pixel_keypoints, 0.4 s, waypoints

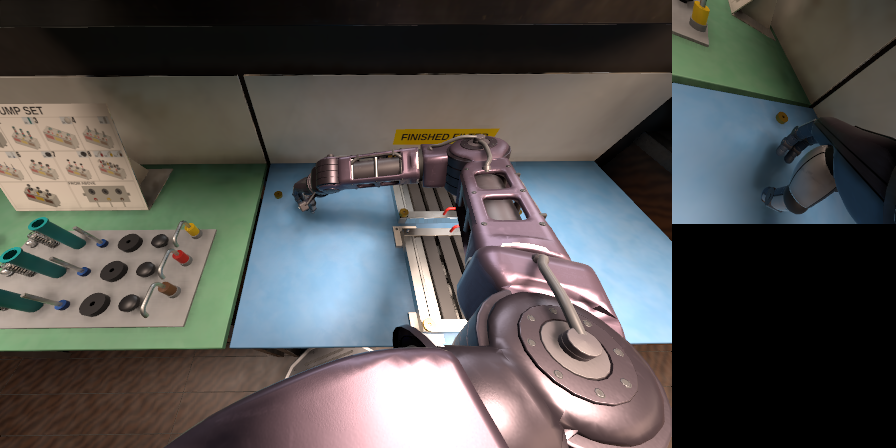R -86 -55 656, 0 56 83, -69 -60 41, 37, tips 13 15 104, 20 64 105, 5 64 105, -8 34 55, -18 32 50. Base. Head -20 56. Camera 574, 0 -56 -83

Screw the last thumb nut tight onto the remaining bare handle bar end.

R431399606445452592435437590t500500500i500500500m500500500r500500500l501500499 B500500500 E501500
